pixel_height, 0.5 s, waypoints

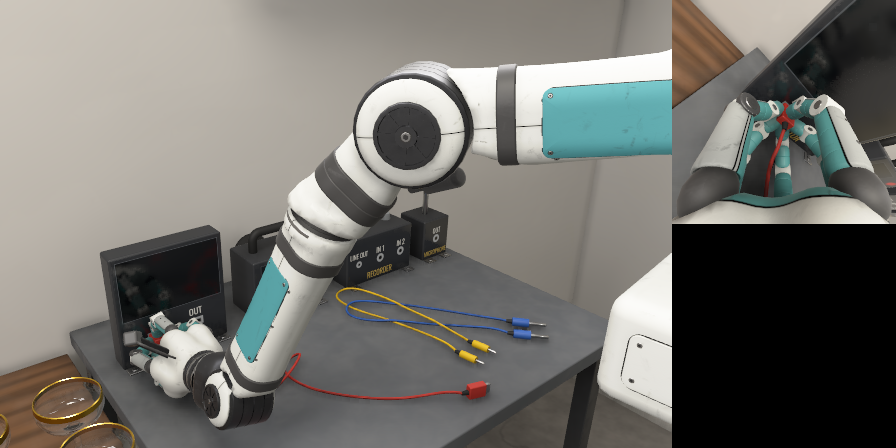R -269 528 803, -61 19 77, 79 10 60, 11, tips 0 -14 144, 13 -1 141, 2 16 144, -8 7 141, -9 -3 141. Base. Camera 573, 0 38 92, 100 -1 0

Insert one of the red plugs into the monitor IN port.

R158341045500500500496t500521486i474505482m488470477r515484483l521508483 B501500500
